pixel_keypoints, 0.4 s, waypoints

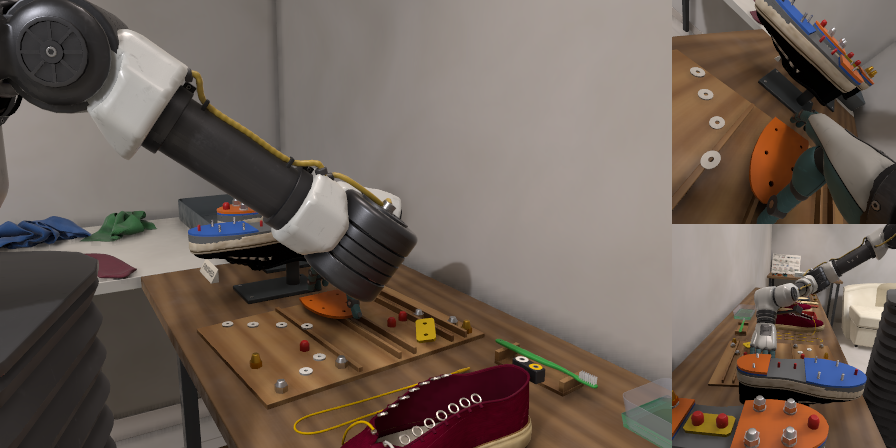R -4 148 1046, -1 97 26, -54 -23 81, 96, tips 15 -29 112, 21 123 113, 4 124 114, -13 124 110, -29 119 91. Base. Camera 418, -1 -97 -24

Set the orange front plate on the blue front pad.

R498530502514638502481606502t500500500i500500499m500501499r500500500l500500499 B500500500
